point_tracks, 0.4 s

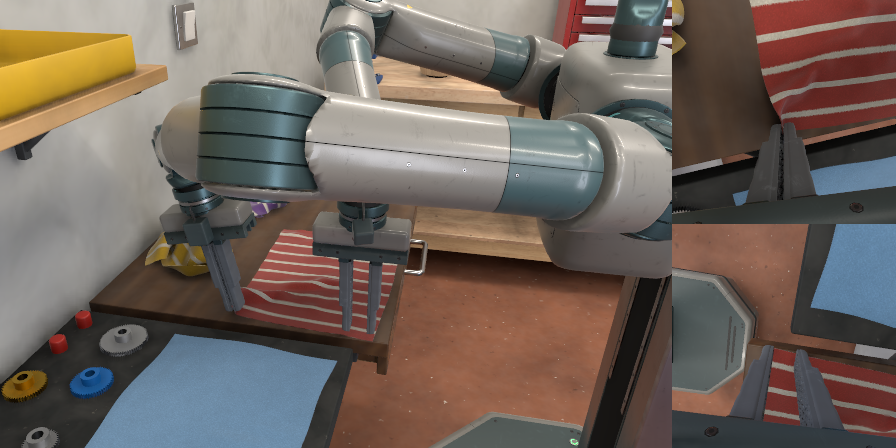R 35 145 811, -1 89 45, -98 -9 17, 24. L -161 122 866, 20 90 40, 96 -9 -27, 2. Base. Camera 1333, 1 -89 -45
0: (360.6, 250.1, 0.757)
1: (373.2, 322.4, 0.807)
2: (343.6, 318.7, 0.815)
10: (211.2, 232.5, 0.818)
11: (239.2, 299.6, 0.863)
12: (226.7, 300.3, 0.869)
base: (0.000, 0.000, 0.000)

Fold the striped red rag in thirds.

0: (360.7, 252.8, 0.757)
1: (372.9, 325.3, 0.806)
2: (343.7, 321.4, 0.814)
10: (211.3, 232.4, 0.818)
11: (238.7, 299.5, 0.863)
12: (227.3, 300.1, 0.869)
